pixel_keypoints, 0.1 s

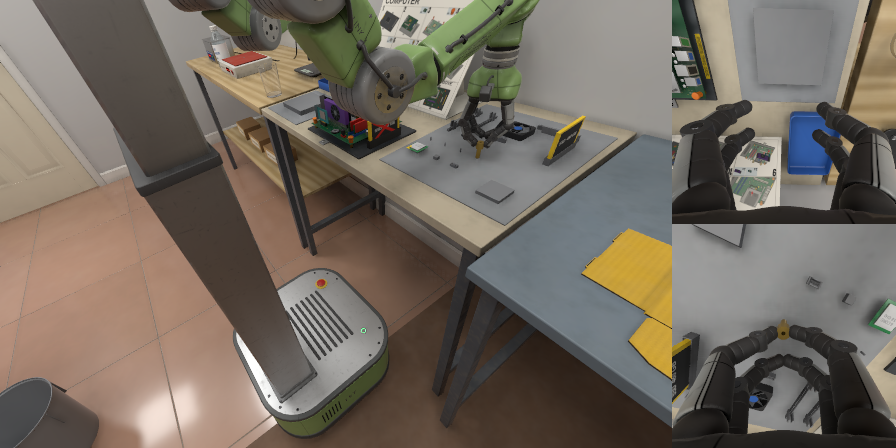R 326 -192 671, 12 74 66, -85 -26 45, 9, tips 18 -13 146, 18 13 146, -18 5 143, -18 -7 143. L -49 -553 998, 13 74 66, -56 -50 66, 72, tips 18 44 147, 18 -44 147, -18 -44 147, -18 44 147. Base. Camera 1193, -13 -74 -66

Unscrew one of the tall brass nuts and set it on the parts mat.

R657289505649373508640371501t500512495i501482492m500491496r500510495 L478185500t500500500i500500500m500500500r500500500 B500500500
